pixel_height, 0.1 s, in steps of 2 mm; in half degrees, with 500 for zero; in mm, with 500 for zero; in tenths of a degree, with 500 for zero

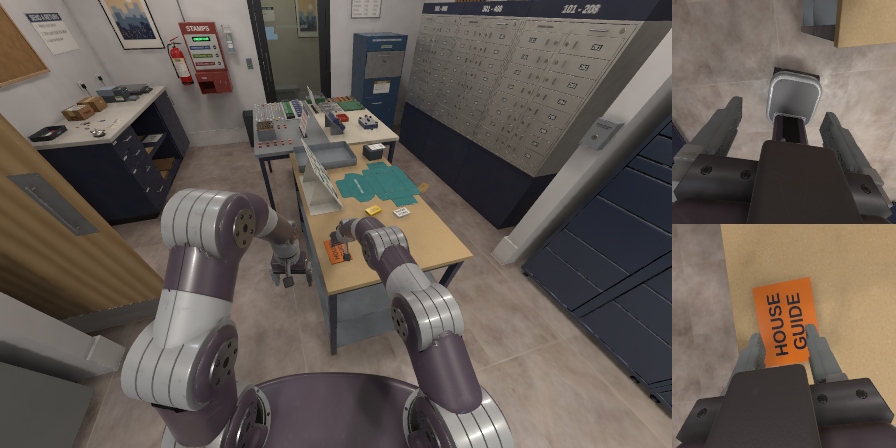R 13 735 648, -15 87 48, 95 0 30, 50. L -135 632 392, 0 100 0, 100 0 -1, 94. Base. Camera 1687, 0 69 72, 100 0 0

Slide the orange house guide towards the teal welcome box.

R338241476 L293280527
